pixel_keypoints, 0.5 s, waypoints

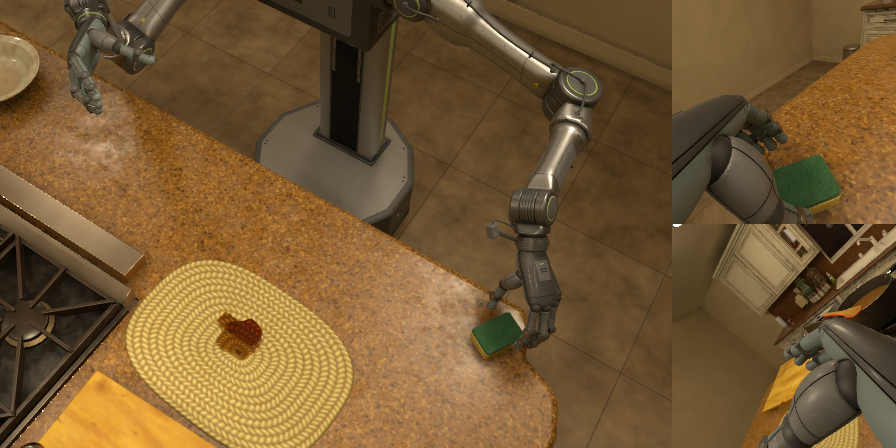R -407 -278 1365, 79 57 -23, -60 64 -48, 114, tips 18 -13 147, 25 124 148, 5 125 149, -15 125 145, -33 123 122. L 350 202 1464, -33 71 62, -44 -70 56, 84, tips 18 -4 148, 25 -107 149, 5 -106 149, -15 -107 145, -33 -108 129. Camera 1414, 2 -53 -85

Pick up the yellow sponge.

R243231500312252500260309500 L685606521647639516670686524t500489500i500511500m500511500r500512500l501512501
